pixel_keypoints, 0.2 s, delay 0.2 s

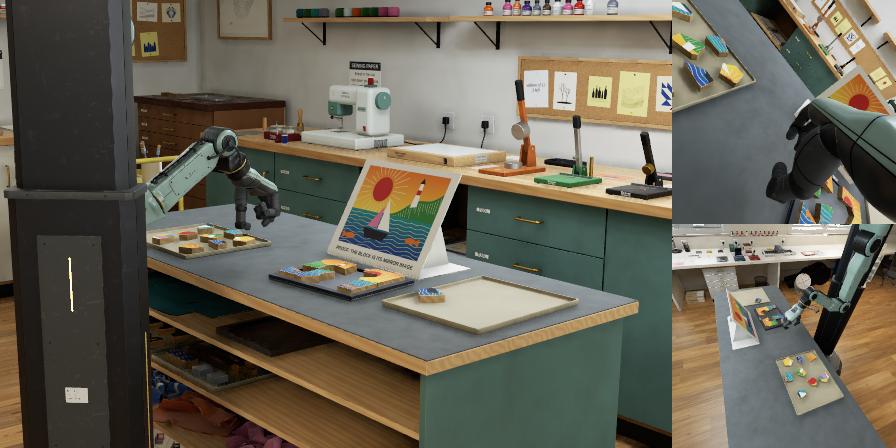R -199 13 2488, 9 99 11, 61 -14 78, 28, tips 22 23 128, 22 89 130, 8 53 90, -13 49 79. Base. Camera 599, 0 -98 -20

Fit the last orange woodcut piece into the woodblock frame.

R388435524388505524398501522t500500500i500500500m500500500r500500499 B500500500
